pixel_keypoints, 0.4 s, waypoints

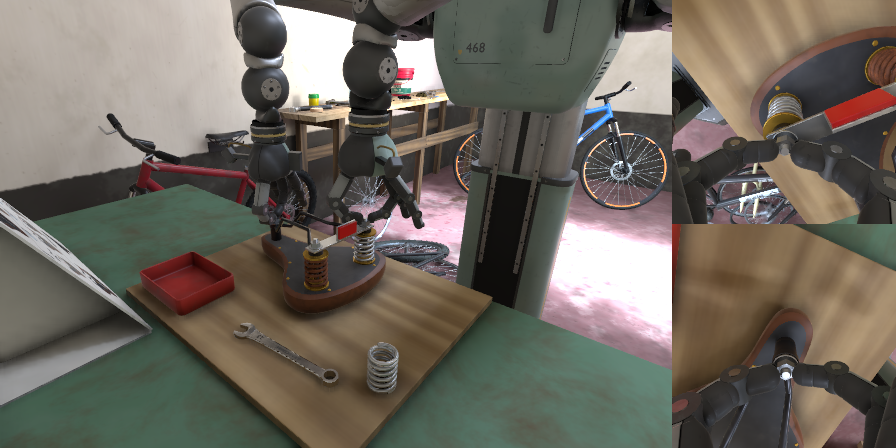R -115 -7 723, 0 92 40, 28 -38 88, 8, tips 0 -12 129, 23 93 137, 0 14 130, -23 94 136. L 49 -2 636, 0 91 41, -96 11 -24, 8, tips 0 14 129, 23 -84 142, 0 -11 130, -23 -83 142. Base. Camera 368, 0 -92 -40

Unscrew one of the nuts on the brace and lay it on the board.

R434399501434498498441489505t500499500i500502498m500501500r500501500 L531389500518499497537495502t500501500i500498499m500499500r500497499 B500500500
